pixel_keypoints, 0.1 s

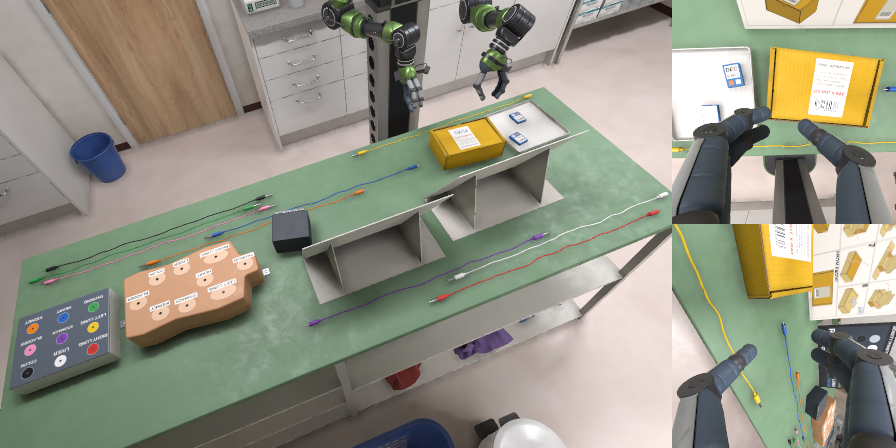R 287 -433 1426, 24 96 11, 10 8 -99, 60, tips 0 -39 145, 12 38 146, -12 38 147. L 537 -453 1360, 14 75 64, -97 25 -8, 30, tips 0 24 146, 12 -23 147, -12 -23 147. Base. Camera 1078, -9 -58 -81

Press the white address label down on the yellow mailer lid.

R569274500574327504580319496t500500500i500500500m500500500 L656253499644308499660303499t500500500i500500500m500500500 B500500500
